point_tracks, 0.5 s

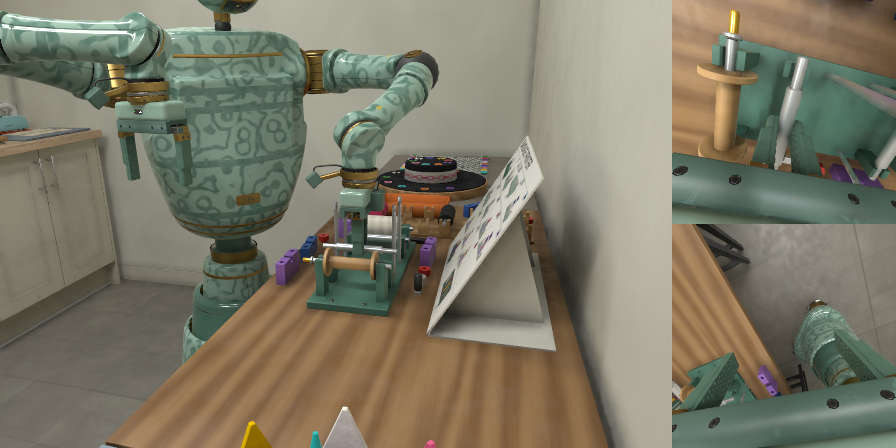R -297 -82 862, 3 95 30, -88 -12 45, 110. L 45 45 975, 2 95 30, 28 -29 92, 15. Base. Camera 424, -3 -95 -30
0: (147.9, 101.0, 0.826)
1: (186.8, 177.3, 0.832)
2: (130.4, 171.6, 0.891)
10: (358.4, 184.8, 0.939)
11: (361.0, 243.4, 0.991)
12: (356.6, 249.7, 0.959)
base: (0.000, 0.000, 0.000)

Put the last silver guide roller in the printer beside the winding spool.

0: (147.8, 101.0, 0.826)
1: (186.7, 177.3, 0.832)
2: (130.3, 171.6, 0.891)
10: (358.6, 190.6, 0.943)
11: (360.8, 249.2, 0.993)
12: (357.1, 254.7, 0.965)
